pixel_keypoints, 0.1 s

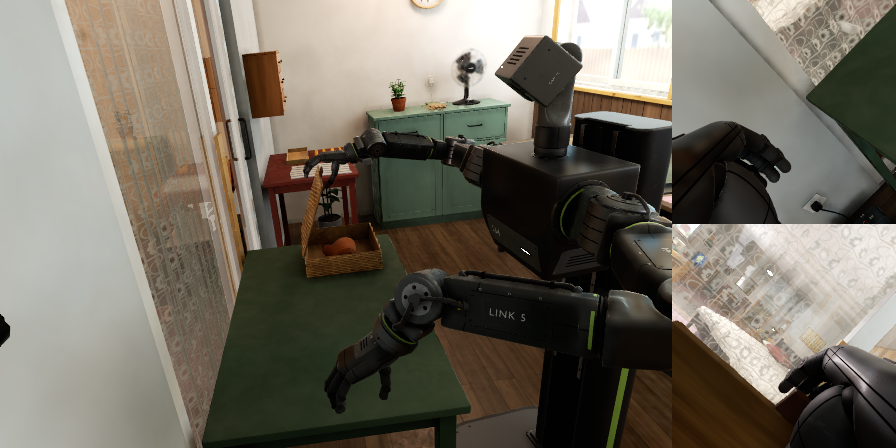R -57 -134 1323, -49 82 29, -87 -43 -26, 58, tips 13 4 105, 18 75 105, 3 74 105, -10 75 102, -22 74 92. L 39 258 661, 9 92 39, 100 -8 -5, 50, tips 12 -8 104, 18 -71 106, 3 -70 105, -11 -71 102, -23 -73 92. Base. Camera 655, -9 -92 -38

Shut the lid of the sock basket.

R517390512509450512485432511t500500500i500500500m500500500r500500500l499502500 L520655499550750499501754499t500500500i500500500m500500500r500500500l500500500 B500500500
